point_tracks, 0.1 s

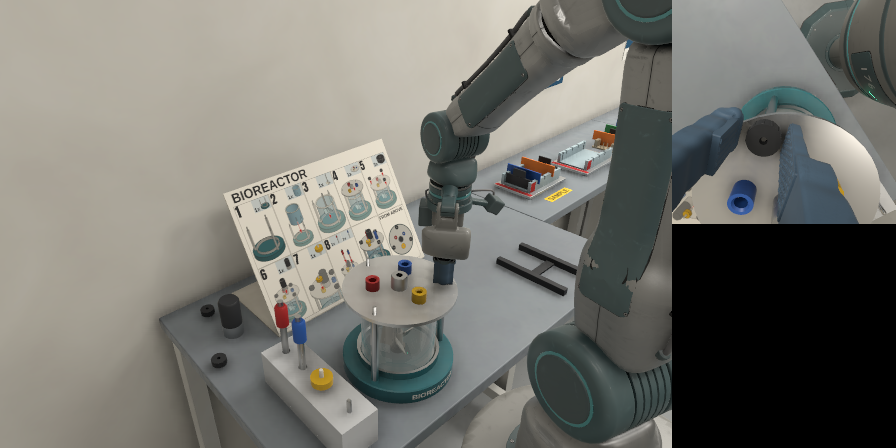R 181 86 870, 4 87 49, -23 49 -84, 36. Base. Camera 698, -4 -87 -49
0: (447.3, 211.4, 0.811)
1: (443.3, 264.8, 0.893)
2: (441.5, 284.0, 0.846)
base: (0.000, 0.000, 0.000)

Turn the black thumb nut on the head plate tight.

0: (452.8, 211.5, 0.810)
1: (440.2, 265.0, 0.893)
2: (455.4, 283.6, 0.846)
